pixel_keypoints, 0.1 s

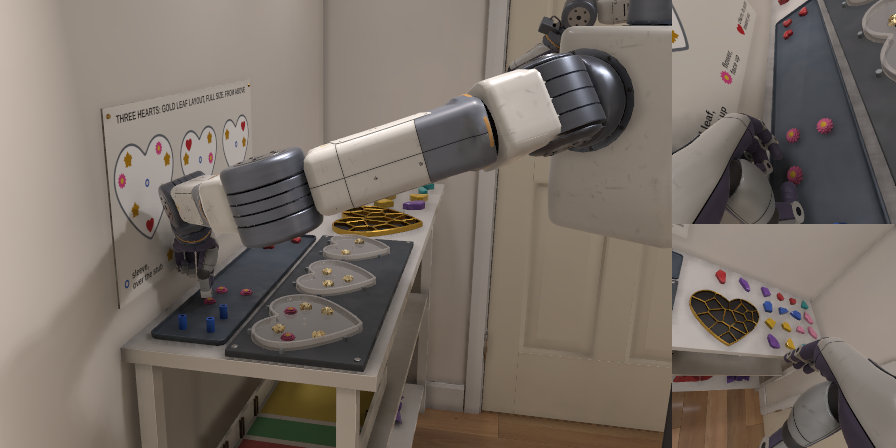R 417 -266 1521, -1 96 28, -70 -20 68, 96, tips 15 -12 123, 21 106 124, 4 106 125, -13 107 122, -28 104 102. L -223 120 1194, 0 96 27, 12 27 -95, 16, tips 18 -25 107, 17 -69 108, 6 -44 74, -10 -40 66, -21 -39 60. Base. Camera 456, 0 -96 -27

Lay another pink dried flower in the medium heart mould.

R689238500 L370515504372617506373608501t500500500i500500500m500500500l500500500 B500500500
